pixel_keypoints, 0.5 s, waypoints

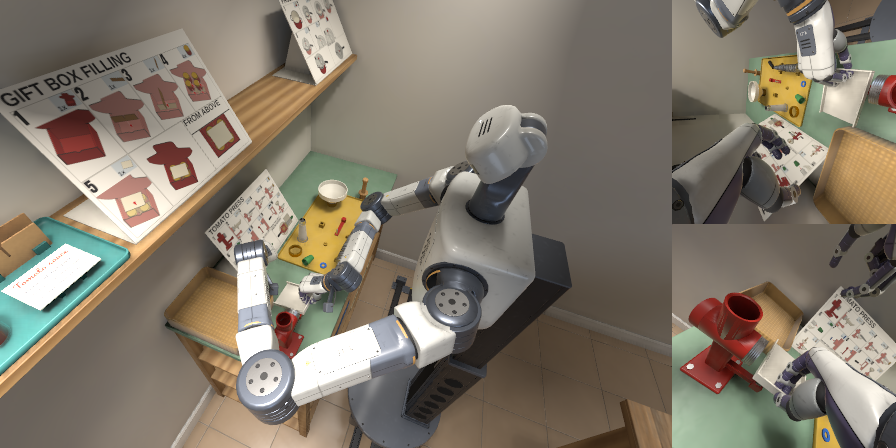R -91 264 1069, -10 67 74, -94 -31 15, 0, tips 15 40 124, 23 53 125, 7 52 125, -10 43 56, -22 42 51. L -254 129 971, -60 39 70, -60 36 -72, 44, tips 15 -17 124, 23 -76 126, 6 -77 125, -10 -40 66, -21 -39 59. Base. Camera 1891, 6 -70 -72

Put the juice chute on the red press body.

R474587506475616505470614505t500518493i499492497m498491495r500500500l500500500 L436541500410568496428552503t500501500i500500500m500499500r500500500l500500500 B500500500
